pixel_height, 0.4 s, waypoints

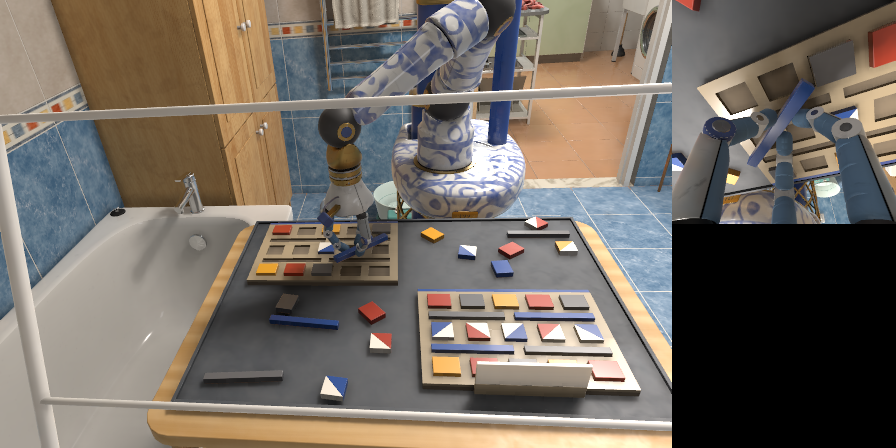R -7 533 789, 4 100 1, -53 1 85, 18, tips 0 -16 147, 14 9 146, -15 9 146. Base. Camera 593, -4 52 85, 100 8 0

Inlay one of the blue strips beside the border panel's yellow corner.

R300244060500556500485t500504499i499497499m501496499 B500500500
